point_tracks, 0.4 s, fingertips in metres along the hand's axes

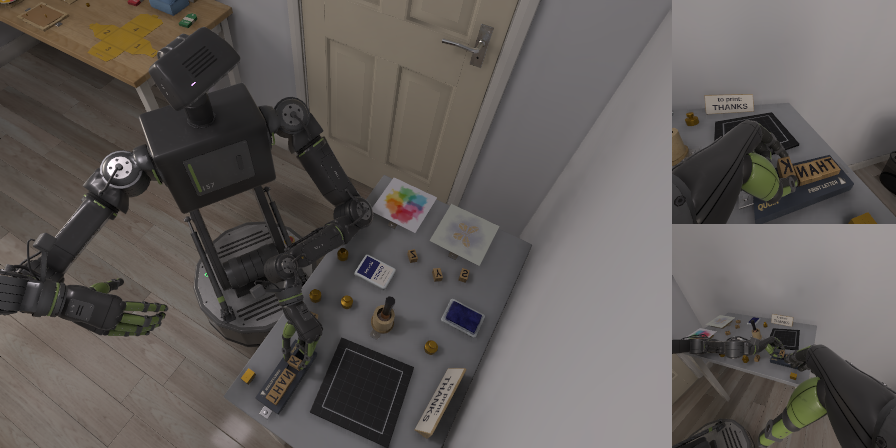R -392 145 883, 32 0 95, 85 44 -29, 96, tips 15 -12 123, 21 106 124, 4 106 125, -13 107 122, -28 104 102. L -96 325 1049, -23 94 25, -83 -33 45, 15, tips 15 -25 124, 15 -65 125, 7 -45 63, -10 -43 56, -22 -42 51. Base. Camera 1113, 0 -54 -84
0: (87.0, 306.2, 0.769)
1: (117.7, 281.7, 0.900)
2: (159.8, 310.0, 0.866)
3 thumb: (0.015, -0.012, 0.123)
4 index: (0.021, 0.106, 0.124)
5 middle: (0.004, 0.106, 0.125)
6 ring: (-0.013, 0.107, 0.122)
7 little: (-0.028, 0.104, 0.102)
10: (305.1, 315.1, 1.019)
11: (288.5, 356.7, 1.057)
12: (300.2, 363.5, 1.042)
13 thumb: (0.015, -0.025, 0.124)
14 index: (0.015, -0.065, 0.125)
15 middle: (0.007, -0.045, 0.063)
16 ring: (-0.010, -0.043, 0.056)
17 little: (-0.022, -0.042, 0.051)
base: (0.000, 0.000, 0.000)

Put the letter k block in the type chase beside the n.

0: (87.2, 306.2, 0.769)
1: (117.8, 281.6, 0.900)
2: (159.9, 309.9, 0.866)
10: (304.0, 318.5, 1.024)
11: (289.4, 361.2, 1.058)
12: (296.2, 365.2, 1.049)
13 thumb: (0.016, -0.037, 0.122)
14 index: (0.017, -0.053, 0.122)
16 ring: (-0.010, -0.042, 0.056)
17 little: (-0.021, -0.041, 0.052)
